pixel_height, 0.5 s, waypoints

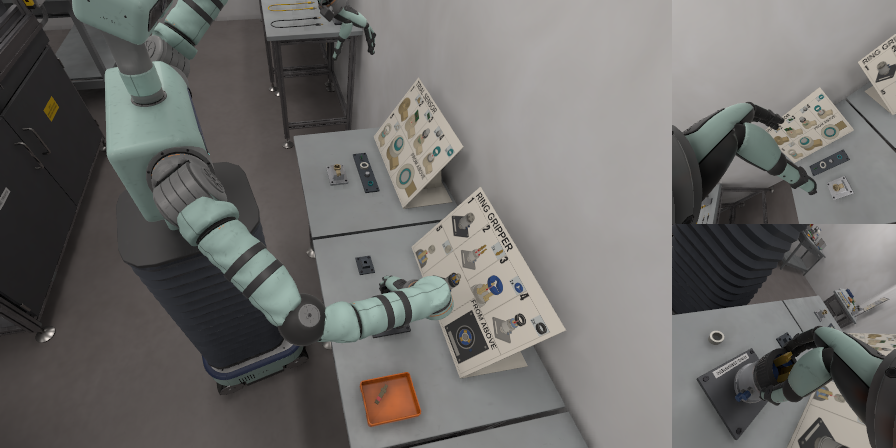R 163 849 426, 0 100 1, -46 -1 89, 51, tips 12 7 105, 18 70 105, 4 71 105. L 53 415 877, 0 100 0, -92 0 -39, 81, tips 13 10 103, 18 -89 104, 3 -90 105. Base. Camera 960, 2 78 63, 100 -2 0

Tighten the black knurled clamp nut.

R390299111500625501485t501514499i499489499m501493499 L353052545500500500500 B500500500
